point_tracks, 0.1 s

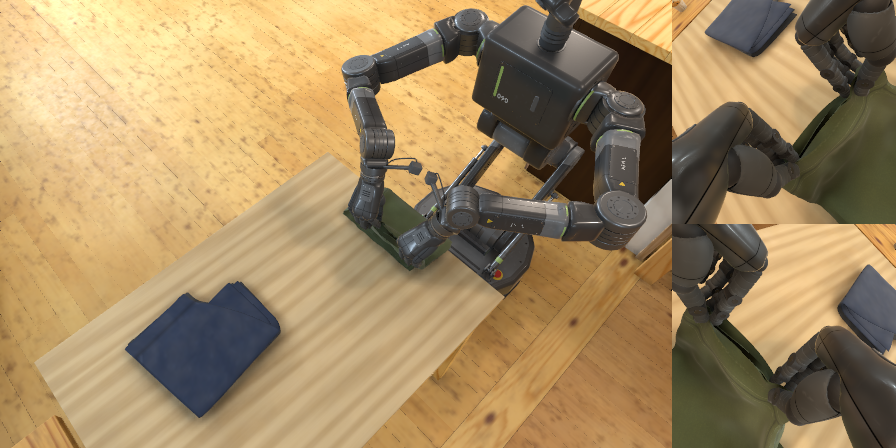R 104 -6 1252, 21 45 87, -43 84 -32, 0, tips 17 37 124, 22 53 126, 2 50 126, -12 47 122, -28 49 110. L 189 64 1207, 11 34 93, 90 -42 5, 0, tips 17 -39 124, 22 -52 126, 5 -47 124, -13 -47 122, -27 -49 109. Base. Camera 1965, -1 -53 -85
0: (368.3, 197.8, 1.147)
1: (377.0, 217.4, 1.255)
2: (373.8, 223.9, 1.248)
3: (0.017, 0.037, 0.124)
4: (0.022, 0.053, 0.126)
5: (0.002, 0.050, 0.126)
6: (-0.012, 0.047, 0.122)
7: (-0.028, 0.049, 0.110)
10: (412.8, 232.9, 1.095)
11: (414.3, 246.9, 1.207)
12: (407.1, 250.3, 1.206)
13: (0.017, -0.039, 0.124)
14: (0.022, -0.052, 0.126)
15: (0.005, -0.047, 0.124)
16: (-0.013, -0.047, 0.122)
17: (-0.027, -0.049, 0.109)
base: (0.000, 0.000, 0.000)

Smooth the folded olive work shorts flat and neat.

0: (375.4, 186.5, 1.137)
1: (382.7, 208.0, 1.245)
2: (379.5, 214.4, 1.238)
3: (0.022, 0.079, 0.099)
4: (0.018, 0.024, 0.112)
5: (0.005, 0.037, 0.118)
6: (-0.012, 0.047, 0.121)
10: (421.5, 221.6, 1.084)
11: (421.3, 237.7, 1.196)
12: (414.1, 241.1, 1.195)
13: (0.021, -0.081, 0.099)
14: (0.018, -0.024, 0.112)
15: (0.005, -0.038, 0.119)
